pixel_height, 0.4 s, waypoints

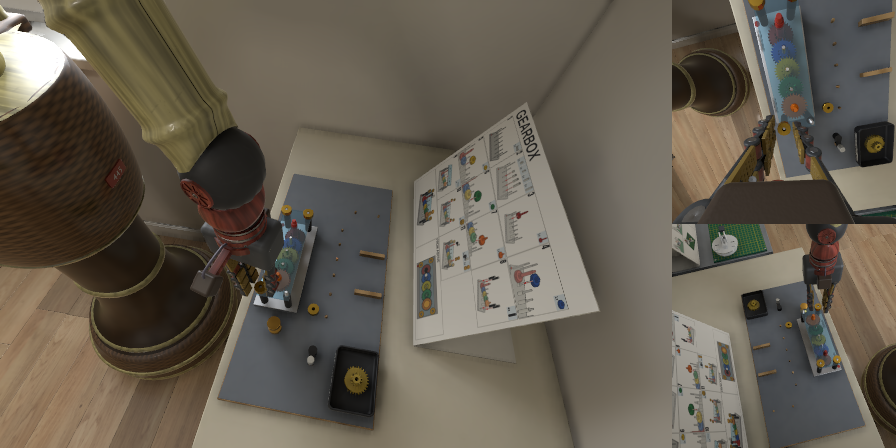R -98 508 224, -1 100 0, 95 1 -32, 28. Base. Camera 606, 5 82 57, 100 -6 0

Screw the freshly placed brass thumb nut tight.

R259283097501395500489 B501500500
